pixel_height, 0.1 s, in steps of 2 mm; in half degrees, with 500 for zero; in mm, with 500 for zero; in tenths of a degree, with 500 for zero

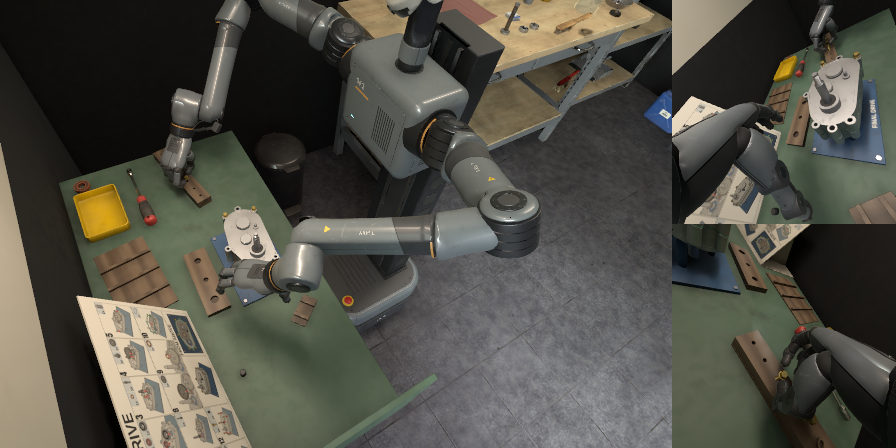R -353 949 790, 0 100 1, -36 0 -93, 10, tips 17 28 107, 26 65 109, 6 44 75, -13 40 67. L -90 828 390, 0 100 1, 95 0 -32, 96, tips 17 22 117, 30 -115 118, 6 -116 119, -19 -116 116. Base. Camera 1807, 8 82 57, 99 -10 0

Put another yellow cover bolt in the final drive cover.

R185180425500500500500t500500500i500500500m500500500r500500500 L256287489t500500500i501499500m500501500r500501500 B500500500
